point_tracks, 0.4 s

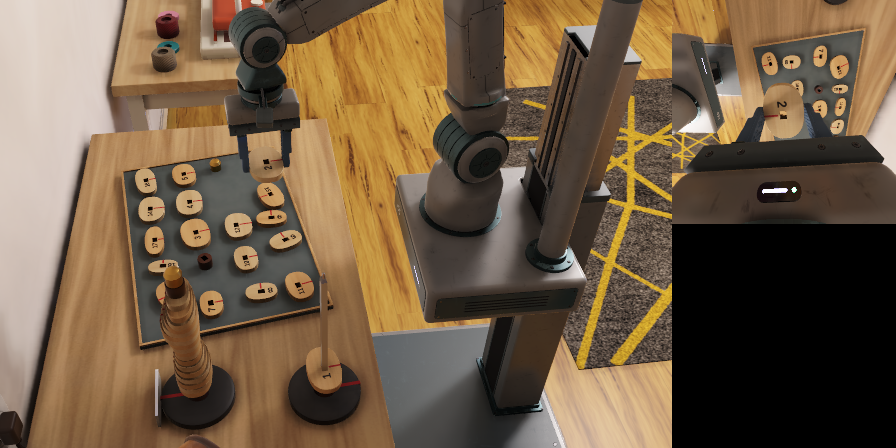R -116 -104 1193, -1 74 68, -97 15 -18, 56. Base. Camera 1014, 1 -74 -67
0: (260.6, 98.1, 1.112)
1: (287.2, 157.0, 1.200)
2: (241.8, 163.0, 1.186)
base: (0.000, 0.000, 0.000)

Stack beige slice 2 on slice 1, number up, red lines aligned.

0: (295.3, 128.2, 1.006)
1: (321.2, 191.1, 1.093)
2: (274.1, 197.7, 1.081)
